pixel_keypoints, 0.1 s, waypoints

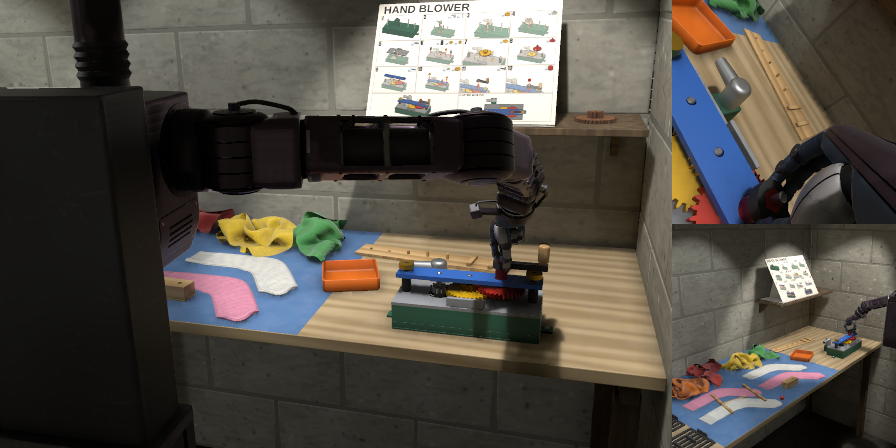R 309 67 1272, 12 95 30, -2 -30 95, 22, tips 13 18 104, 20 53 105, 5 50 105, -8 36 47, -18 35 43. Base. Camera 579, -4 -96 -29

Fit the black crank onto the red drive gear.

R662462500667558507663551495t502518496i498486495m500497499r500500500l500500500 B500500500
